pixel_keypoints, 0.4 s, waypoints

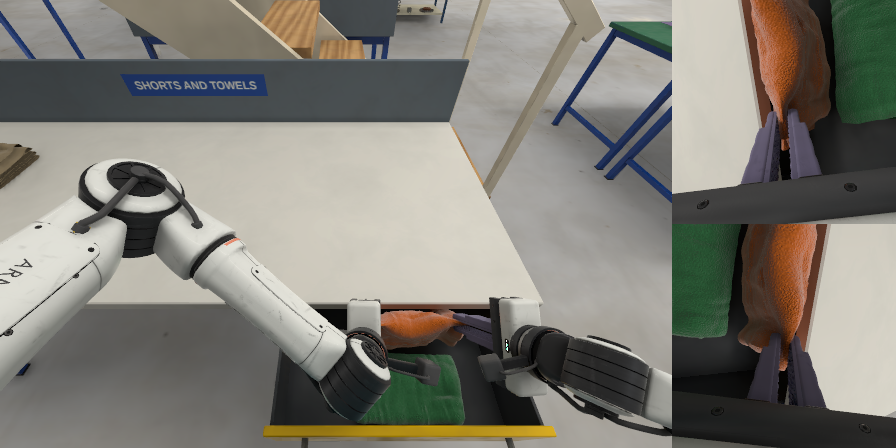R 252 198 547, -13 14 98, 0 -99 14, 10. L 72 200 547, 20 13 97, 0 99 -13, 11. Base. Head 0 49. Camera 1356, 0 -65 -76

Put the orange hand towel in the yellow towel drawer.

R666674519623654518622636514 L529675515535656514534637511 B500500500
